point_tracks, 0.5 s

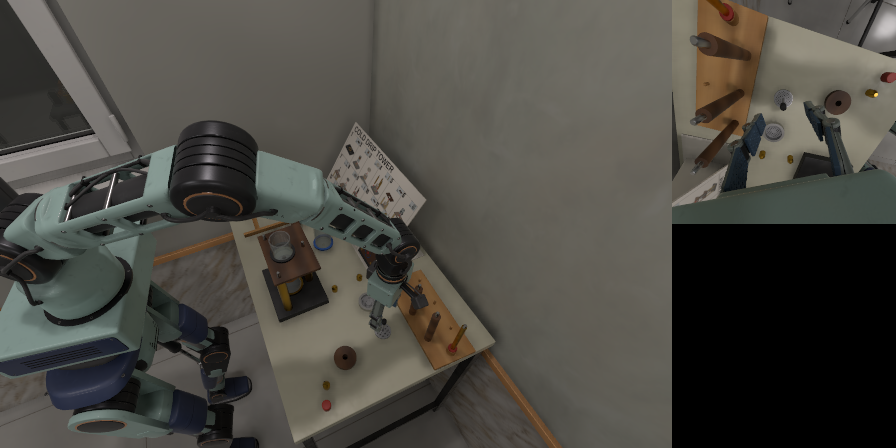R 121 218 825, 3 66 75, -59 62 -52, 70. Base. Camera 874, -4 -67 -74
0: (387.9, 285.8, 0.735)
1: (392.8, 297.9, 0.849)
2: (374.2, 325.3, 0.802)
base: (0.000, 0.000, 0.000)

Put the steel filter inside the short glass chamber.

0: (388.4, 287.8, 0.743)
1: (389.9, 305.5, 0.845)
2: (379.4, 320.8, 0.819)
